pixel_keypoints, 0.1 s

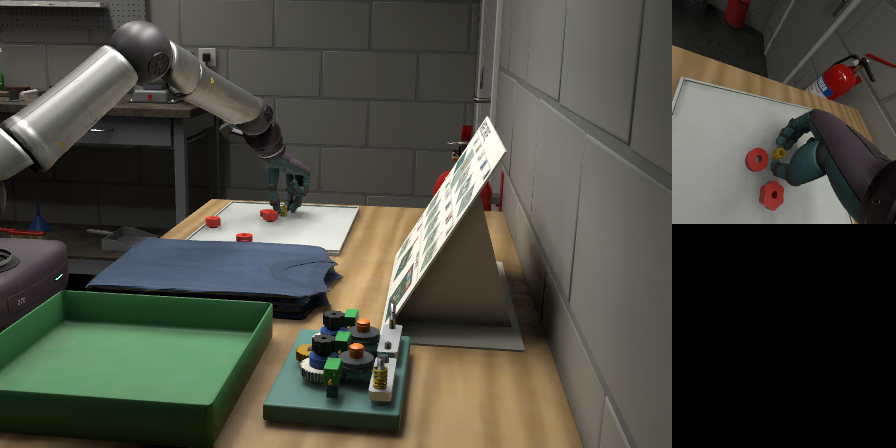R -113 -37 1763, -2 97 24, 61 -17 77, 24, tips 15 27 125, 24 66 126, 6 67 126, -10 40 66, -21 39 60. Base. Camera 412, 2 -97 -24

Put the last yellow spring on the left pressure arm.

R447392500442476502453471499t500500500i500500500m500500500r500500500l500500499
